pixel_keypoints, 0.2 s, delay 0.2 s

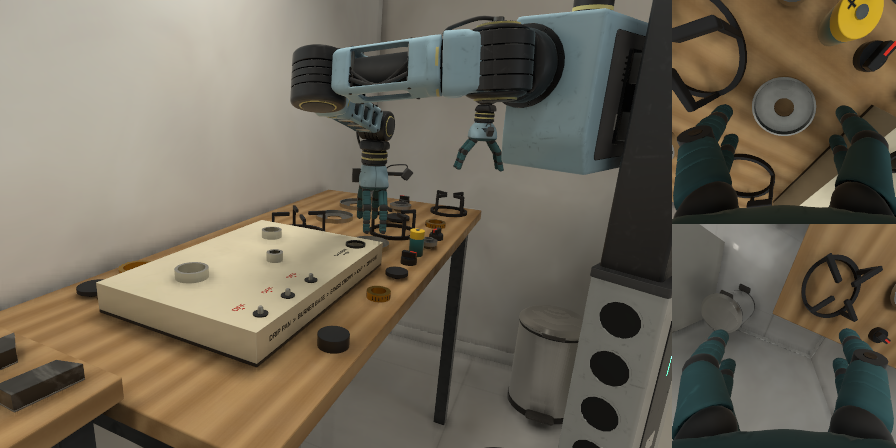R 452 -186 1484, -4 96 28, -100 -4 1, 112, tips 19 -66 131, 19 66 131, -19 66 131, -19 -66 131. L 82 -9 1107, -4 96 28, 7 28 -96, 108, tips 19 62 131, 19 -62 131, -19 -62 131, -19 62 131. Base. Camera 361, 3 -96 -28

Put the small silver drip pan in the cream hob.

R645354500 L535435507536521510530499503t500496500i500503500m500503500r500497500
